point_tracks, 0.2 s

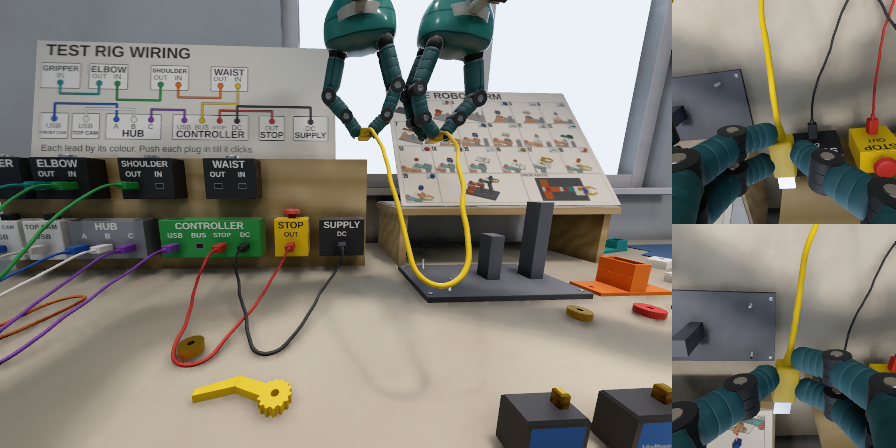R 138 -129 303, -7 96 27, -99 -3 -15, 8, tips 0 -12 143, 12 13 145, -12 14 146. L 39 -135 308, 8 96 27, -99 4 15, 8, tips 0 12 144, 12 -12 146, -12 -13 147. Base. Head 0 9. Camera 172, 0 -99 -16
0: (456.0, 21.2, 0.271)
1: (446.5, 128.8, 0.305)
2: (427.5, 126.9, 0.301)
3: (0.000, -0.012, 0.143)
4: (0.012, 0.013, 0.145)
5: (-0.012, 0.014, 0.146)
10: (358.3, 19.4, 0.276)
11: (353.0, 125.6, 0.310)
12: (373.5, 123.4, 0.305)
13: (0.000, 0.012, 0.144)
14: (0.012, -0.012, 0.146)
15: (-0.012, -0.013, 0.147)
base: (0.000, 0.000, 0.000)
head: (0.001, 0.161)

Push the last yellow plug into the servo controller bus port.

0: (446.1, 20.7, 0.270)
1: (435.5, 128.4, 0.303)
2: (420.9, 127.3, 0.303)
3: (0.000, 0.003, 0.136)
4: (0.012, 0.000, 0.140)
5: (-0.012, 0.000, 0.140)
10: (350.5, 26.1, 0.287)
11: (350.6, 127.5, 0.320)
12: (364.5, 125.4, 0.314)
13: (0.000, -0.006, 0.135)
14: (0.012, 0.002, 0.140)
15: (-0.012, 0.004, 0.140)
